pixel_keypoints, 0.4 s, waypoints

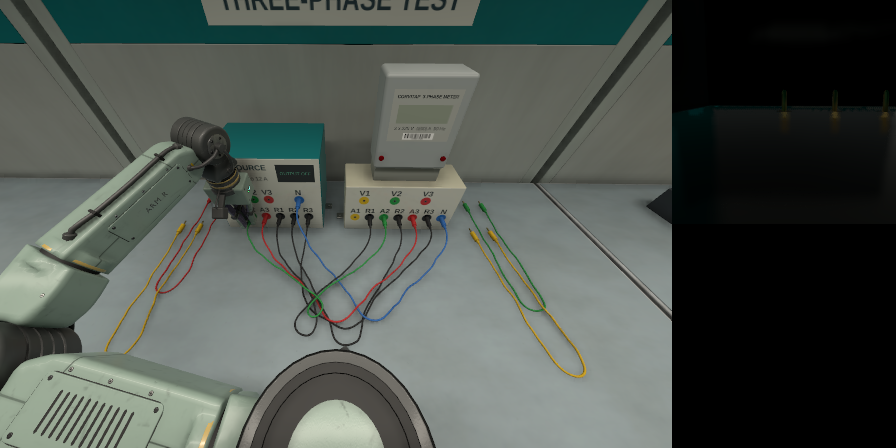R -237 -15 603, 0 53 85, 100 2 -1, 11. Base. Head 0 46. Camera 488, 0 -70 -72

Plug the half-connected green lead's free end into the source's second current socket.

R394446499403490499420492499 B500500500
